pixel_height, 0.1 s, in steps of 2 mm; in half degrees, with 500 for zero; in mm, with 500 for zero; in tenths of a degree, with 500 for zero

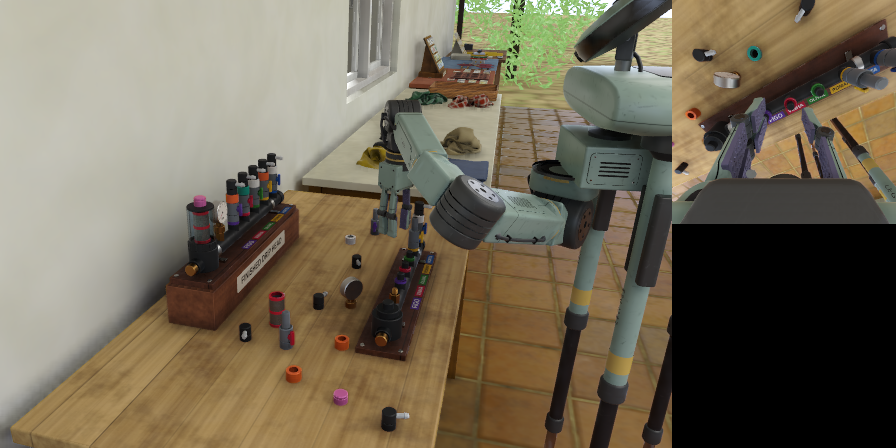R 146 485 1243, 0 100 0, 70 0 71, 46. Base. Camera 1459, 1 36 93, 100 -2 0

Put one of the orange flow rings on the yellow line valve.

R386238479500484500500 B500500500
